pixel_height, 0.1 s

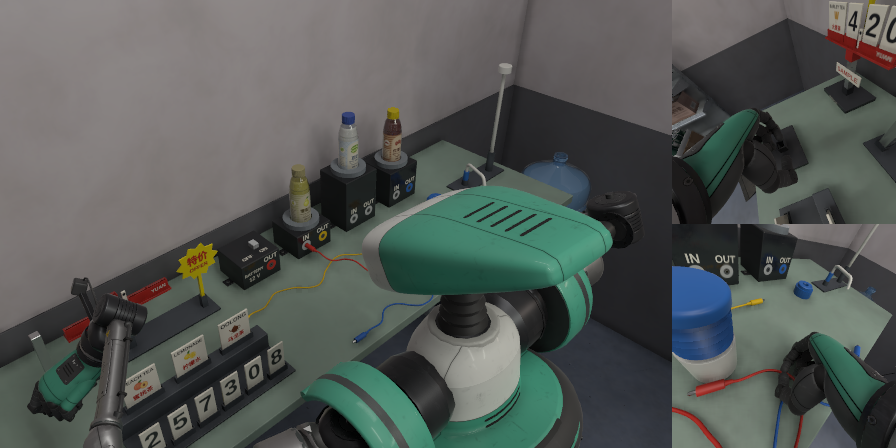R 239 1008 1210, -31 95 9, 27 0 96, 0, tips 17 38 106, 19 51 108, 6 44 67, -10 41 60, -22 40 54. L -469 830 641, -20 96 21, 72 0 69, 14, tips 18 -26 106, 17 -68 108, 6 -43 74, -10 -40 66, -21 -39 60. Base. Camera 1012, -1 58 81, 100 1 0

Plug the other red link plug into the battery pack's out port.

R435259005501484500500t501504498i501495497m500501498r500501498l500500500 L067400182500500500501t500500501i500500500m500500500r500500500l499500500 B500500500
